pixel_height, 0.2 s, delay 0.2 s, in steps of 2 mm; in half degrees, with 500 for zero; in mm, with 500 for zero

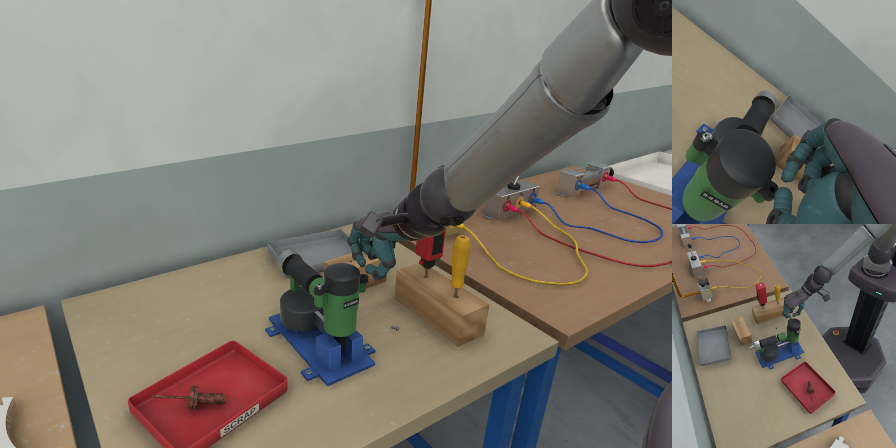R 58 427 731, -10 98 14, -54 -18 83, 0, tips 18 37 104, 19 58 106, 6 43 72, -10 40 64, -22 39 58. Camera 1455, 1 42 91, 100 -2 0

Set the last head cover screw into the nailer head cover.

R364269515517500510503t500497502i499502502m500500503r501500502l500500502
